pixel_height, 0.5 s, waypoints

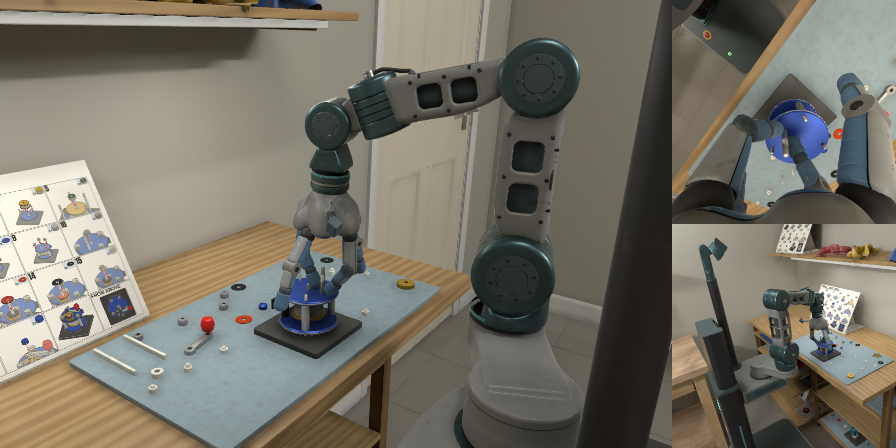R -11 401 875, -4 100 3, -77 -5 63, 10, tips 0 -14 157, 97 0 156, 0 15 157, -98 0 156. Base. Camera 507, 1 32 95, 100 -2 0

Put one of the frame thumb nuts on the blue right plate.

R309243169501500499515t500491500i519500489m500508500r480500487 B500500500
